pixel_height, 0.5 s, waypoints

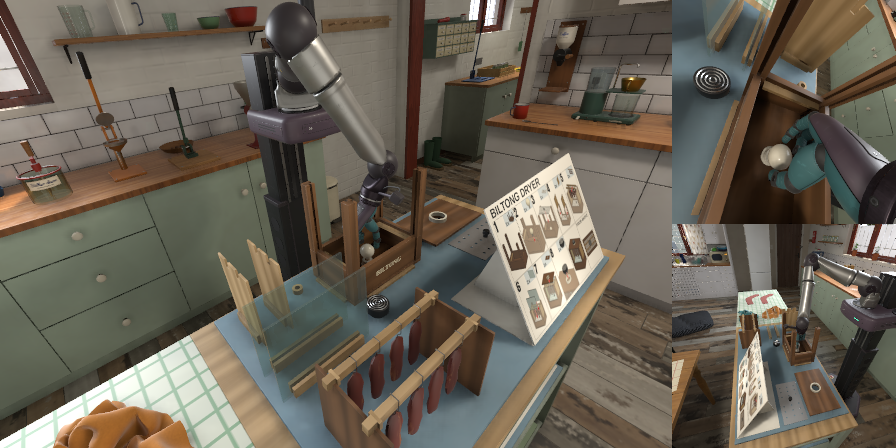R 43 522 732, 22 97 8, -90 24 -36, 30, tips 15 15 124, 15 78 125, 7 43 72, -10 40 62, -21 39 56. Base. Camera 597, -4 51 86, 100 8 0

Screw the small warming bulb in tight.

R367249076500342500499t500500500i500500500m500500501r500500504l500500502 B500500500
